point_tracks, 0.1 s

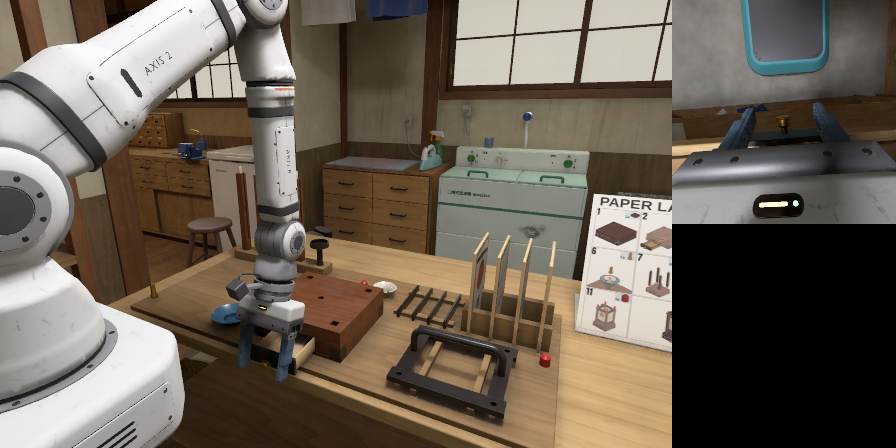R -127 246 708, -14 99 4, -87 -15 46, 72. Base. Camera 482, -2 -95 -30
0: (271.2, 297.0, 0.703)
1: (283.3, 373.2, 0.687)
2: (241.4, 356.9, 0.729)
base: (0.000, 0.000, 0.000)

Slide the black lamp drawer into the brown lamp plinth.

0: (274.1, 295.3, 0.709)
1: (286.0, 370.9, 0.692)
2: (244.3, 354.8, 0.735)
